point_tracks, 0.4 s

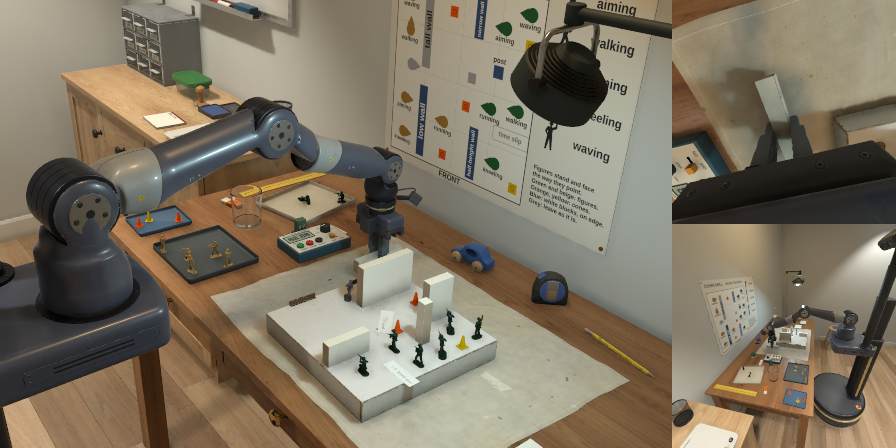R 95 76 1677, -2 90 44, 60 36 -71, 19. Base. Camera 861, 2 -89 -45
0: (379.3, 208.5, 1.624)
1: (371.6, 252.9, 1.691)
2: (382.6, 259.7, 1.663)
base: (0.000, 0.000, 0.000)

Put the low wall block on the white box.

0: (380.5, 187.7, 1.602)
1: (373.1, 233.9, 1.668)
2: (383.3, 239.9, 1.642)
